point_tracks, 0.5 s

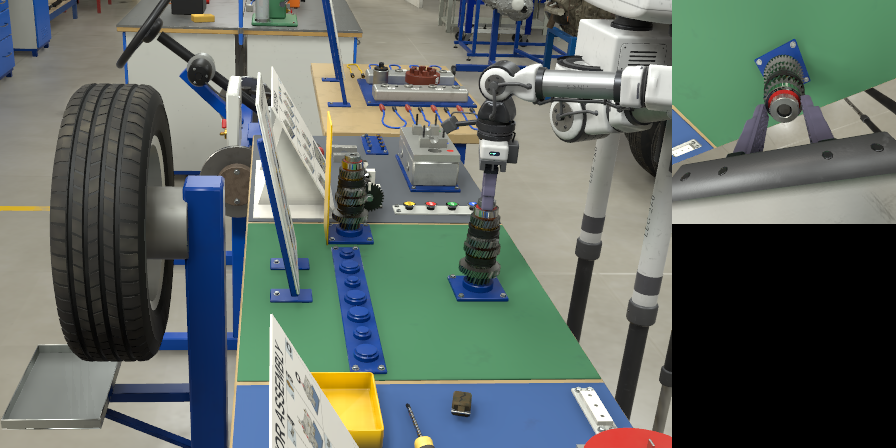R 284 -47 1590, -4 92 39, 14 -38 91, 41. Base. Camera 748, 4 -92 -38
0: (493.4, 136.2, 1.543)
1: (486.7, 203.5, 1.562)
2: (485.9, 192.0, 1.618)
base: (0.000, 0.000, 0.000)

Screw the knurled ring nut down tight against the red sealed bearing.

0: (493.5, 136.1, 1.544)
1: (501.0, 201.6, 1.574)
2: (472.0, 193.9, 1.606)
